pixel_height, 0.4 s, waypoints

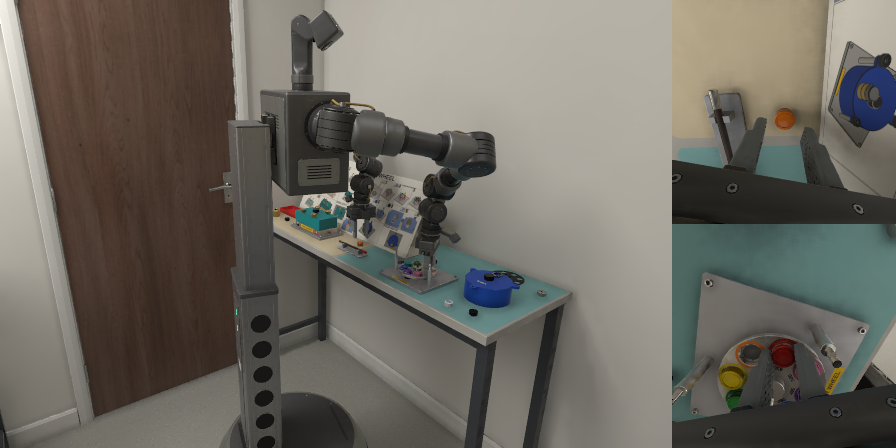R 314 595 1363, 0 100 0, -39 0 -92, 24. L 107 590 1710, 0 100 0, 93 0 37, 39. Base. Camera 639, 0 30 95, 100 -1 0

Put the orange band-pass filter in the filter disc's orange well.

R427269045500500500490 L359240020 B500500500
